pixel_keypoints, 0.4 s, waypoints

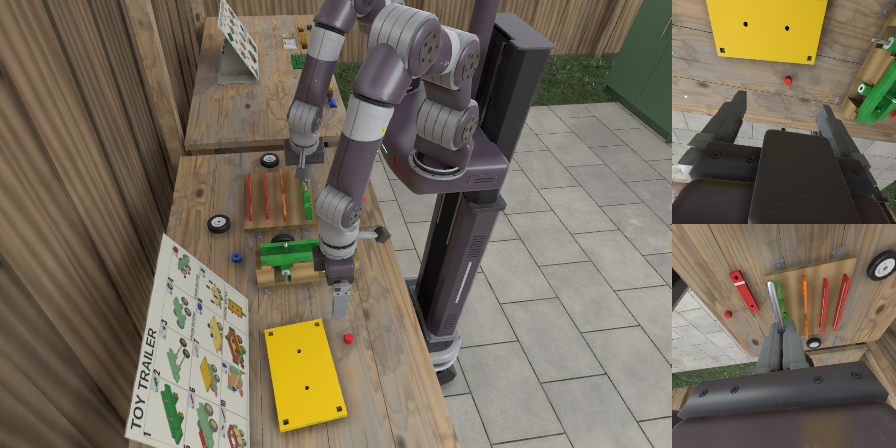R -85 -135 1157, -8 44 89, -99 9 -13, 7. L 0 133 889, -3 73 68, -15 -68 72, 94. Base. Camera 1693, 3 -72 -69

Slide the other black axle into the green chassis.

R469385493472425493465425494 L504543494497571495505638496 B474577499
